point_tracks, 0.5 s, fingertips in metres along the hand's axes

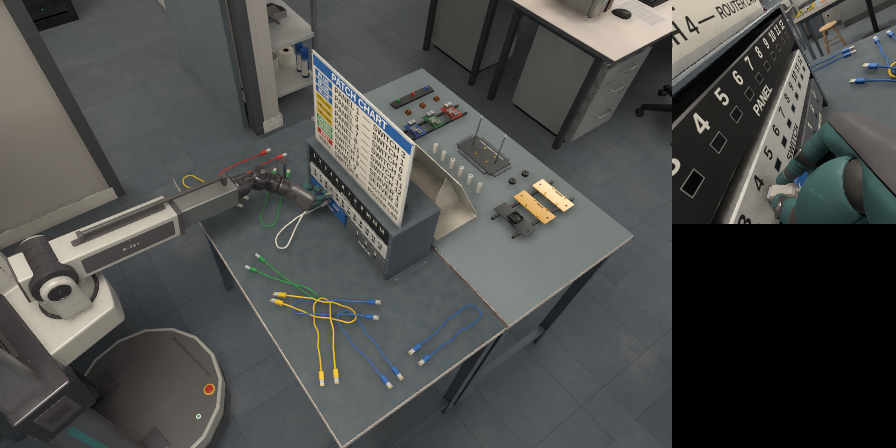R -34 -107 1648, 76 -16 63, 51 76 -41, 0, tips 11 45 120, 15 67 123, 7 33 70, -7 28 64, -17 31 56. Base. Camera 1400, 0 -59 -80
0: (296.5, 195.9, 1.572)
1: (323.5, 189.2, 1.652)
2: (326.4, 193.5, 1.644)
3 thumb: (0.011, 0.045, 0.120)
4 index: (0.015, 0.067, 0.123)
5 middle: (0.007, 0.033, 0.070)
6 ring: (-0.007, 0.028, 0.064)
7 little: (-0.017, 0.031, 0.056)
base: (0.000, 0.000, 0.000)

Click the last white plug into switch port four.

0: (296.5, 197.4, 1.570)
1: (323.3, 190.9, 1.652)
2: (326.5, 194.7, 1.642)
3 thumb: (0.022, 0.082, 0.093)
4 index: (0.025, 0.019, 0.099)
6 ring: (-0.008, 0.029, 0.063)
7 little: (-0.017, 0.031, 0.057)
